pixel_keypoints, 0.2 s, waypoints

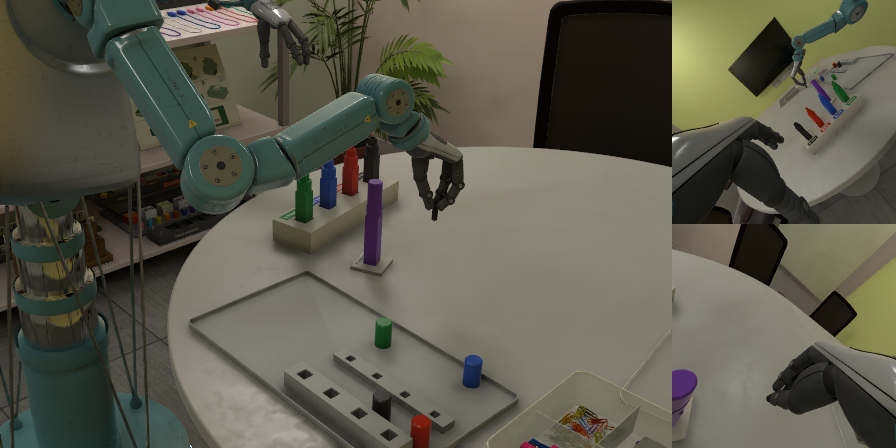R 161 -39 1391, 0 89 46, 92 -19 36, 0, tips 15 40 125, 21 55 125, 4 54 125. L -116 -354 1839, 17 94 28, -73 -7 68, 96, tips 15 12 123, 21 -106 124, 4 -106 125. Base. Camera 747, 2 -89 -45

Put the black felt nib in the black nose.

R589336538583435537590433537t501510497i500492497m500496498 B500500500
